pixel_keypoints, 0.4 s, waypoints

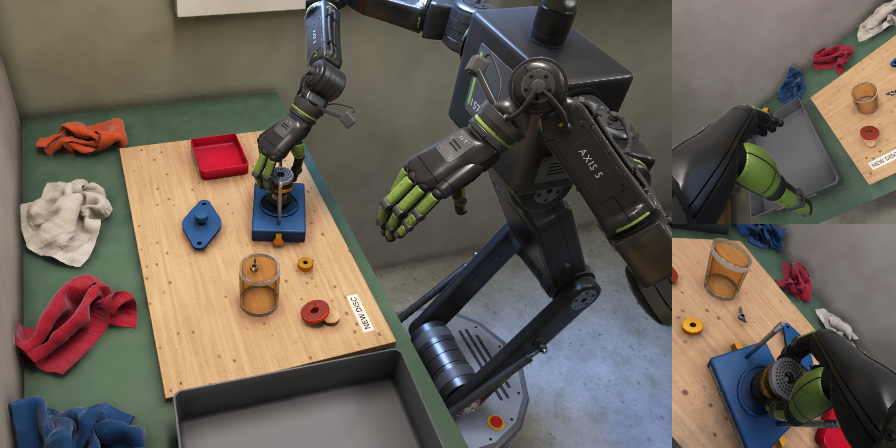R -113 -88 1291, -10 75 66, -78 35 -52, 47, tips 15 16 124, 24 77 125, 6 77 125, -10 40 61, -21 39 55. L 119 -13 857, -9 74 67, 94 -17 31, 96, tips 15 12 123, 21 -106 124, 4 -106 125, -13 -107 122, -28 -104 102. Base. Camera 926, 9 -74 -67

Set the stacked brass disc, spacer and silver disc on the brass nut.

R449322465456395465435407470t501517497i499491499m500491498r500501497l500501498 L603375501623473500547494500 B499500500
